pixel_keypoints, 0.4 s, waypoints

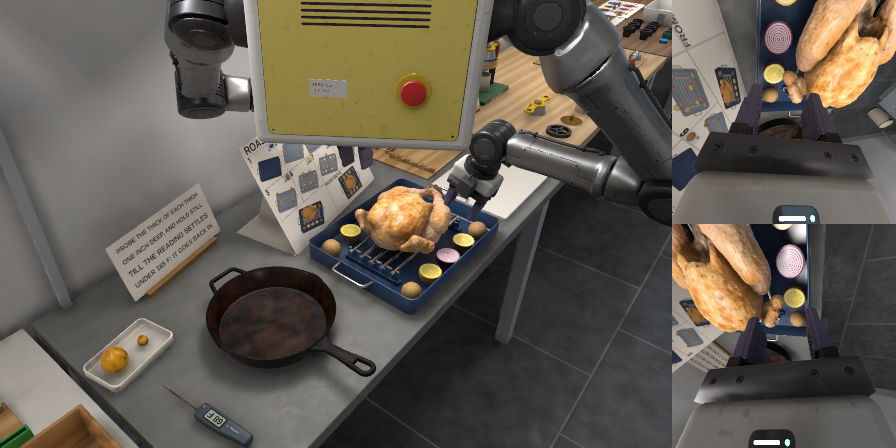R 276 -41 1184, -18 68 71, 74 57 -36, 50. L 52 -155 1339, 19 87 45, 74 18 -65, 50. Base. Camera 875, 0 -80 -60

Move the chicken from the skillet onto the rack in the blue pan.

done
